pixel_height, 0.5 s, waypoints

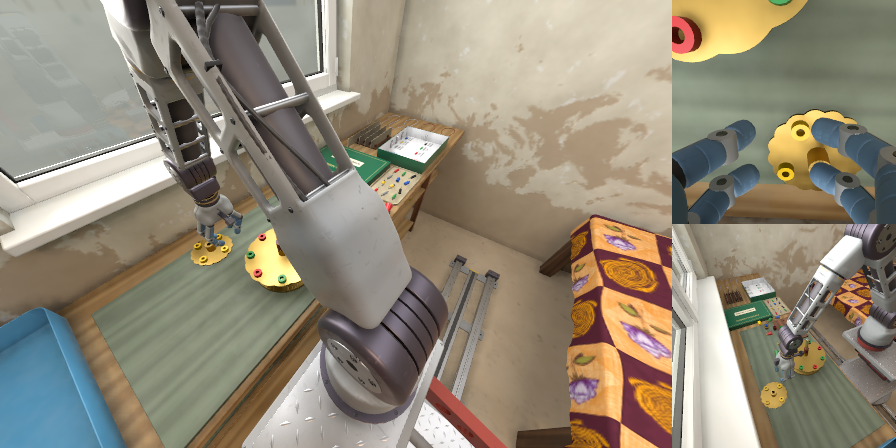R -344 514 472, -9 99 12, -59 5 -81, 39, tips 18 -27 147, 18 28 147, -18 27 146, -18 -27 146. Base. Head -53 45. Camera 623, 0 71 71, 100 0 0

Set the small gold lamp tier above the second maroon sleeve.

R202233078504522512499t500499500i500500500m500500500r500500500 B500500500
